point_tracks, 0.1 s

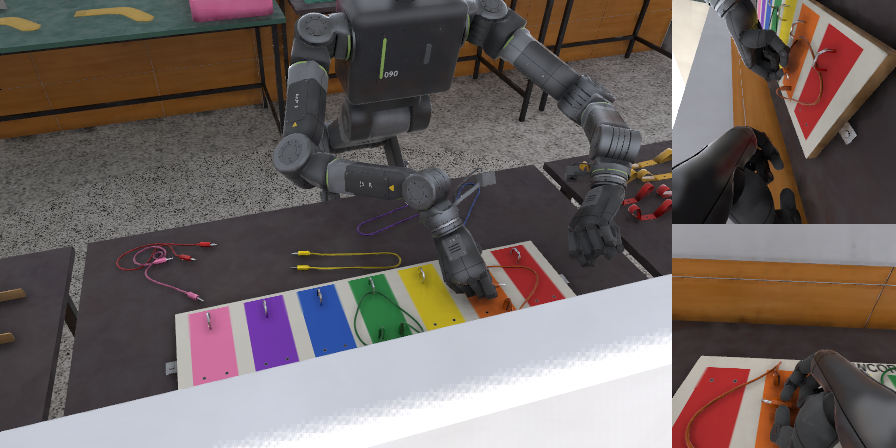R 286 119 954, 57 63 53, 0 65 -76, 0, tips 18 35 106, 19 56 108, 6 44 66, -10 41 59, -21 40 54. L 481 73 930, 33 94 -2, 89 -30 34, 13, tips 17 -27 107, 17 -67 108, 6 -43 74, -10 -41 66, -21 -39 60. Base. Camera 748, -1 -76 -65
0: (461.6, 248.5, 0.891)
1: (489.0, 283.7, 0.962)
2: (491.5, 291.8, 0.946)
3: (0.018, 0.035, 0.106)
4: (0.019, 0.056, 0.108)
5: (0.006, 0.044, 0.066)
6: (-0.010, 0.041, 0.059)
7: (-0.021, 0.040, 0.054)
10: (580.0, 200.7, 0.933)
11: (609.2, 260.7, 0.935)
12: (596.2, 266.7, 0.924)
13: (0.017, -0.027, 0.107)
14: (0.017, -0.067, 0.108)
15: (0.006, -0.043, 0.074)
16: (-0.010, -0.041, 0.066)
17: (-0.021, -0.039, 0.060)
base: (0.000, 0.000, 0.000)

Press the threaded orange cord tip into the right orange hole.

0: (466.5, 239.2, 0.869)
1: (486.9, 276.9, 0.947)
2: (490.2, 284.9, 0.932)
3: (0.018, 0.038, 0.105)
4: (0.020, 0.053, 0.107)
5: (0.006, 0.045, 0.066)
10: (580.2, 200.7, 0.933)
11: (609.4, 260.7, 0.935)
12: (596.4, 266.7, 0.924)
13: (0.017, -0.028, 0.107)
15: (0.006, -0.044, 0.074)
16: (-0.010, -0.040, 0.066)
17: (-0.022, -0.039, 0.059)
